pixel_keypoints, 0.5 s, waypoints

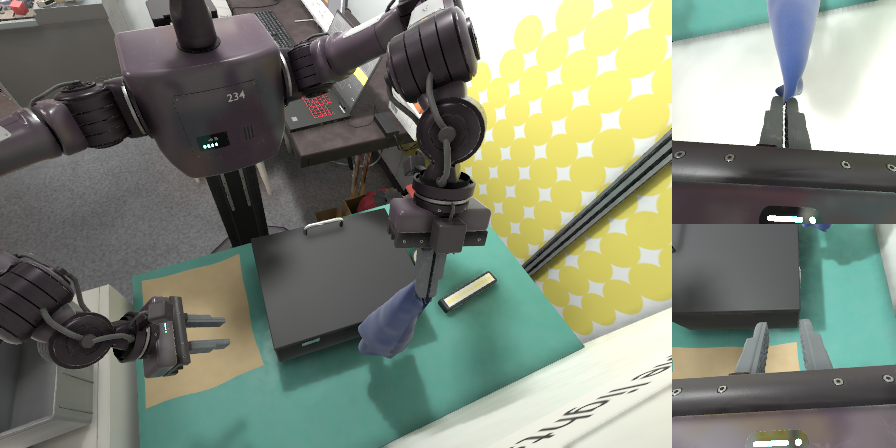R -207 193 582, 61 22 76, 37 77 -52, 30. L 122 84 446, -2 90 43, 100 -2 9, 2. Base. Camera 848, 6 -58 -82

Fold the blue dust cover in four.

R310662482378638485384678484 L605460477597585479584586480 B500500500
